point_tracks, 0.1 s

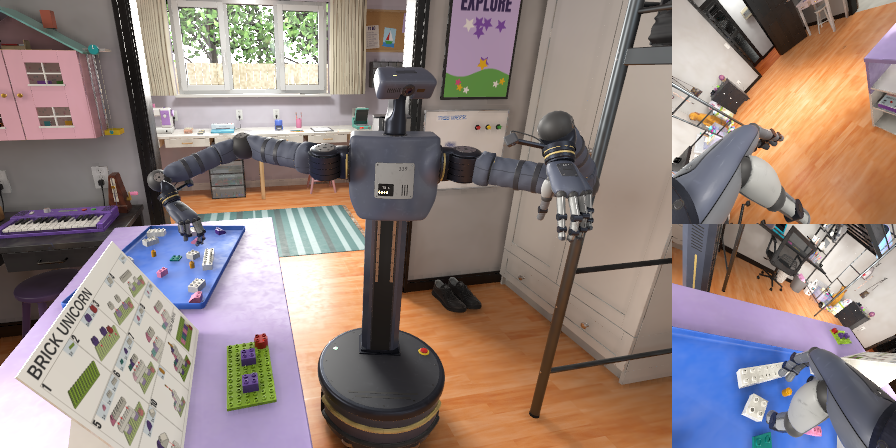R -486 53 1332, 0 94 35, 86 18 -48, 51, tips 15 13 125, 24 79 125, 7 79 125, -10 40 66, -21 39 60. L 473 1 861, -1 93 36, 5 -36 93, 96, tips 15 12 123, 21 -106 124, 4 -106 125, -13 -107 122, -28 -104 102. Base. Camera 614, 0 -93 -36
0: (186.7, 204.8, 1.290)
1: (184.4, 236.6, 1.349)
2: (198.7, 240.7, 1.315)
3: (0.015, 0.013, 0.125)
4: (0.024, 0.079, 0.125)
5: (0.007, 0.079, 0.125)
6: (-0.010, 0.040, 0.066)
7: (-0.021, 0.039, 0.060)
10: (563.4, 169.8, 0.817)
11: (540.0, 214.6, 0.915)
12: (564.5, 233.9, 0.807)
13: (0.015, 0.012, 0.123)
14: (0.021, -0.106, 0.124)
15: (0.004, -0.106, 0.125)
16: (-0.013, -0.107, 0.122)
17: (-0.028, -0.104, 0.102)
base: (0.000, 0.000, 0.000)

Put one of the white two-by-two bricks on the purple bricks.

0: (186.0, 208.8, 1.308)
1: (183.0, 239.9, 1.366)
2: (198.3, 243.8, 1.337)
3: (0.015, 0.014, 0.125)
10: (563.5, 169.8, 0.817)
11: (540.1, 214.6, 0.915)
12: (564.6, 234.0, 0.807)
